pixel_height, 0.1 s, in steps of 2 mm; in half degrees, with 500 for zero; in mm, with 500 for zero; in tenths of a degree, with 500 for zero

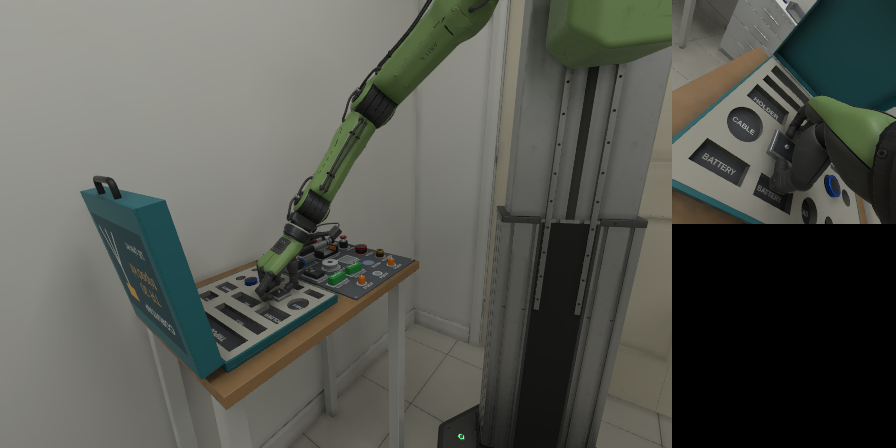R -152 343 624, -15 98 9, -66 -3 -75, 20, tips 17 22 106, 18 70 107, 7 44 67, -10 41 59. Base. Camera 1159, -2 27 96, 100 6 0

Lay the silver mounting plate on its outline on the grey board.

R277296408500500500486t501509497i501490496m500500498r500500498 B500500500
